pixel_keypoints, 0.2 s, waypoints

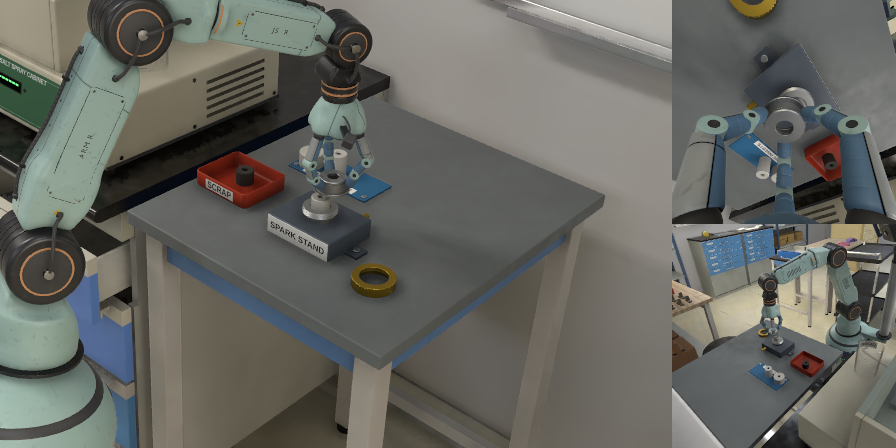R -4 -81 1893, -6 84 53, -95 -22 24, 42, tips 0 -29 146, 26 15 146, -24 14 146. Base. Camera 1058, 6 -84 -53

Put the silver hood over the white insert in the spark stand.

R490340502500437503474430501t500512495i484491494m515490494 B500500500
